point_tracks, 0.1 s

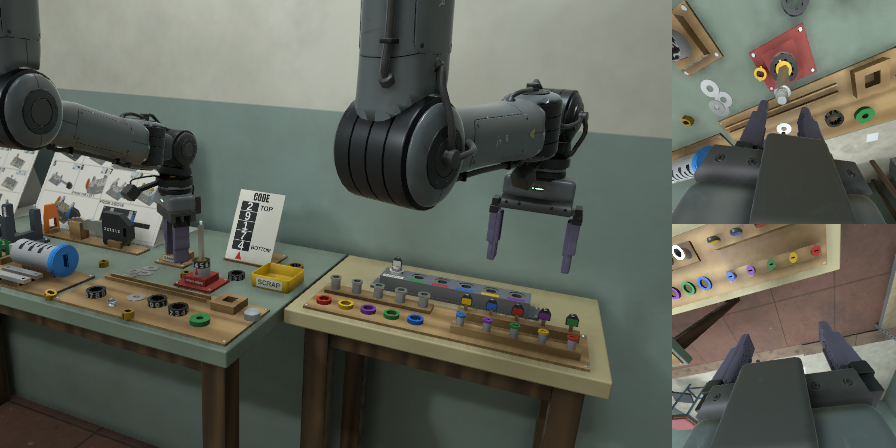R 287 48 798, -5 96 27, 90 16 -40, 94. L -317 56 1067, -5 96 27, 54 26 -80, 44. Base. Camera 1244, 5 -96 -27
0: (540.0, 176.2, 0.765)
1: (488.4, 248.5, 0.821)
2: (568.5, 262.9, 0.776)
10: (174.1, 192.1, 1.034)
11: (181.0, 255.9, 1.041)
12: (171.2, 246.2, 1.093)
base: (0.000, 0.000, 0.000)

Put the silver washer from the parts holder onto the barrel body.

0: (539.8, 176.2, 0.765)
1: (488.3, 248.5, 0.821)
2: (568.4, 262.8, 0.775)
10: (148.8, 195.3, 0.999)
11: (154.1, 261.5, 1.004)
12: (149.1, 250.8, 1.060)
